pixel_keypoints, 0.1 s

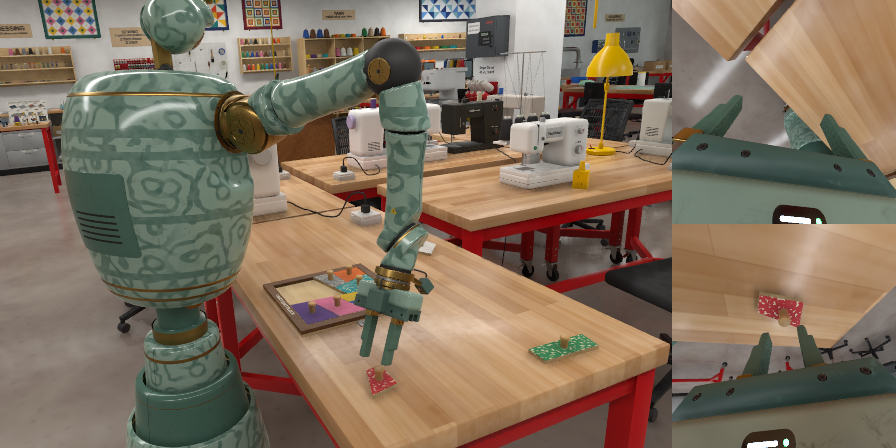R 71 229 911, -22 97 -2, 76 16 -64, 36. L -421 -78 1739, 5 95 30, 86 11 -50, 110. Base. Camera 547, -5 -95 -29

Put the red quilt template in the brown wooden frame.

R555607505 L370411500 B500500500
